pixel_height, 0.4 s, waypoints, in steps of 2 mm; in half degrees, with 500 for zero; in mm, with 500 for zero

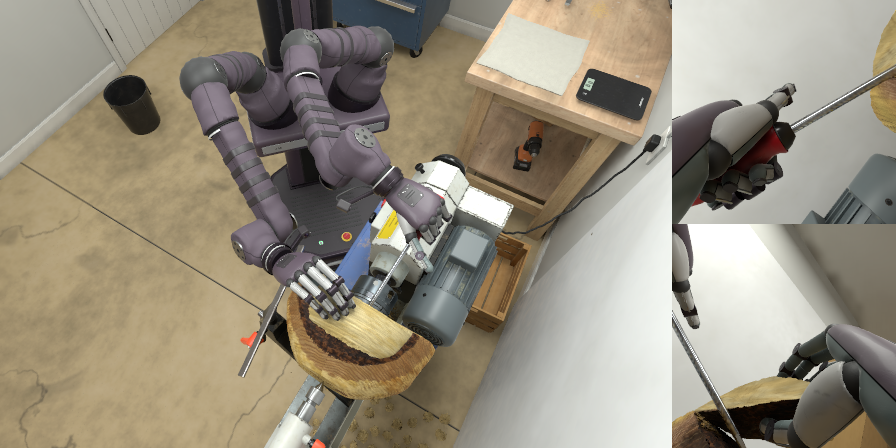R -9 768 248, 69 26 -68, 24 -96 -13, 30, tips 14 15 140, 20 61 140, 4 58 141, -13 55 136, -28 58 121. L 171 797 381, 51 83 -24, -51 51 69, 0, tips 71 -110 88, 21 -23 68, 5 -24 58, -11 -24 52, -26 -26 68. Camera 2053, -3 88 48, 100 3 0

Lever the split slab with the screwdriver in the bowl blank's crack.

R342305642500500500485t503542487i499480492m501488494r501496499 L433244626500500501500t500500500i500497497m500496499r500498496l500498493
